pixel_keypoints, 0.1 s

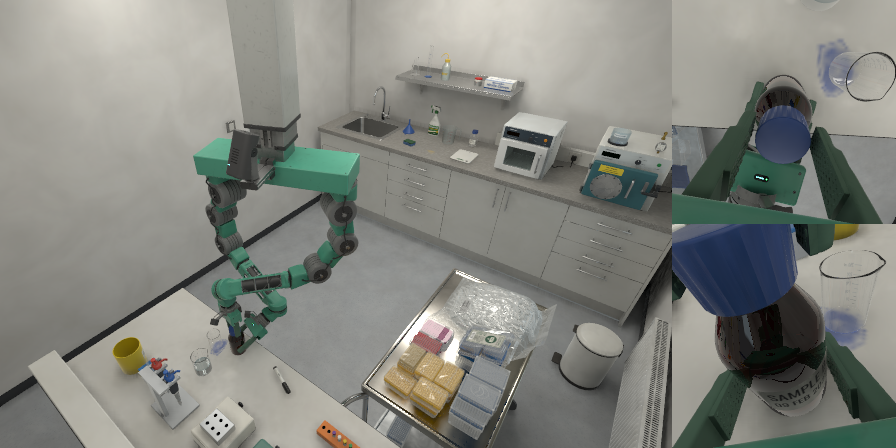R -438 529 1692, -73 66 -19, -59 -46 66, 69. L -433 453 1644, 0 82 57, -66 -43 62, 55. Base. Camera 1437, -1 -82 -57

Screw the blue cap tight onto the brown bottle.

R421649500403686503397669497 L394628500395651497401663503 B500500500
